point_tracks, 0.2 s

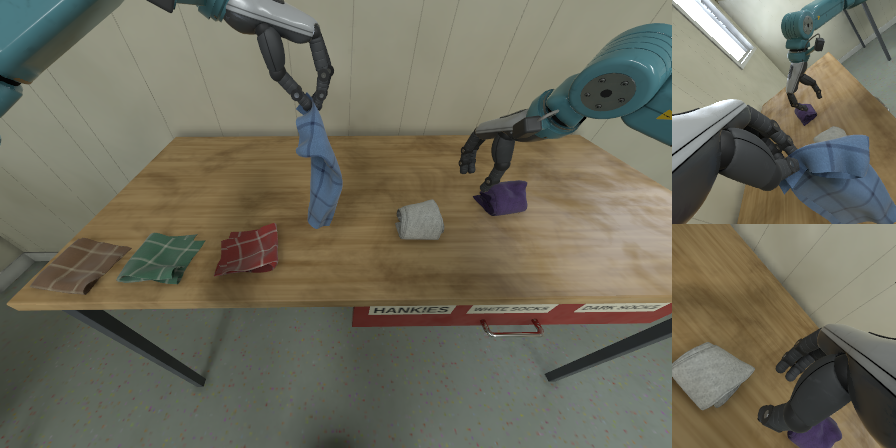R 270 -93 465, 0 70 71, -18 -70 69, 44, tips 15 17 124, 21 76 125, 4 77 125. L -41 -182 358, 20 66 73, -94 33 -4, 0, tips 17 -45 122, 24 -58 125, 5 -58 125. Base. Head 0 45. Camera 1226, 0 -71 -71
0: (507.0, 110.3, 0.380)
1: (485.5, 184.5, 0.443)
2: (466.1, 165.9, 0.487)
3: (0.015, 0.017, 0.124)
4: (0.021, 0.076, 0.125)
5: (0.004, 0.077, 0.125)
10: (276.3, -9.7, 0.270)
11: (300.6, 102.3, 0.357)
12: (313.4, 98.0, 0.358)
13: (0.017, -0.045, 0.122)
14: (0.024, -0.058, 0.125)
15: (0.005, -0.058, 0.125)
base: (0.000, 0.000, 0.000)
head: (0.000, 0.784)

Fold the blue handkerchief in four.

0: (506.9, 110.3, 0.380)
1: (485.5, 184.6, 0.443)
2: (466.0, 165.9, 0.487)
5: (0.004, 0.077, 0.126)
10: (276.4, -9.8, 0.270)
11: (300.7, 102.2, 0.357)
12: (313.4, 98.0, 0.358)
13: (0.020, -0.073, 0.106)
14: (0.019, -0.036, 0.114)
15: (0.005, -0.045, 0.119)
